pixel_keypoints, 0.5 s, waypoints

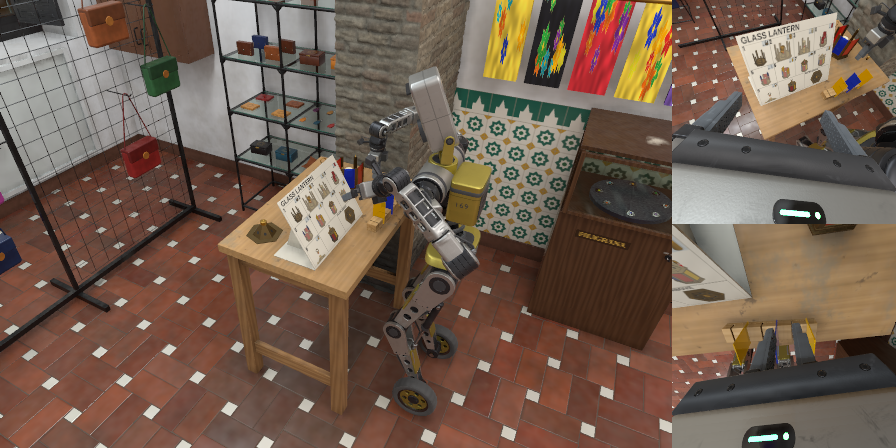R 174 -216 2063, 1 80 59, 38 -55 74, 24. L 83 -95 1507, -40 12 91, 88 -21 42, 110. Base. Camera 1223, -1 -81 -59

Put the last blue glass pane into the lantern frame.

R552398478548439479553432478 L543443500542448500507460500 B500500500
